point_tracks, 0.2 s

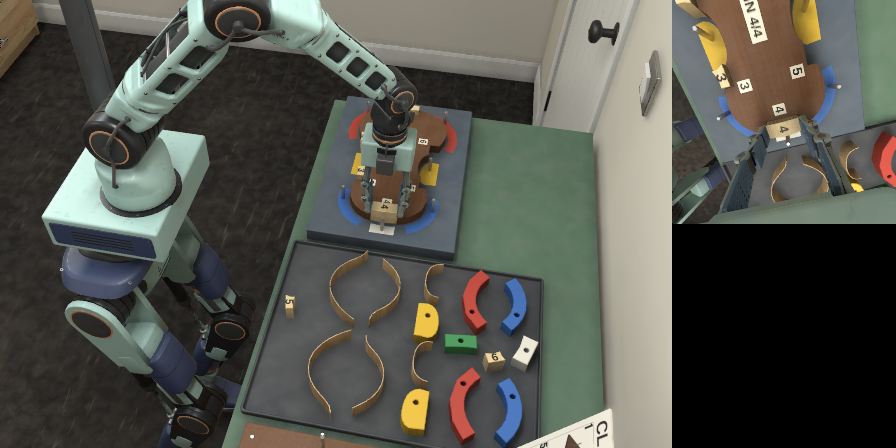R 98 -40 1464, 0 67 74, 98 14 -13, 51. Base. Camera 1150, 0 -66 -75
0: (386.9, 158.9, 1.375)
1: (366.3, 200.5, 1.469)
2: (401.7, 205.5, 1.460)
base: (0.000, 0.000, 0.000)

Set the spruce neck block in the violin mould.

0: (386.8, 160.2, 1.377)
1: (368.7, 201.9, 1.471)
2: (399.2, 206.2, 1.463)
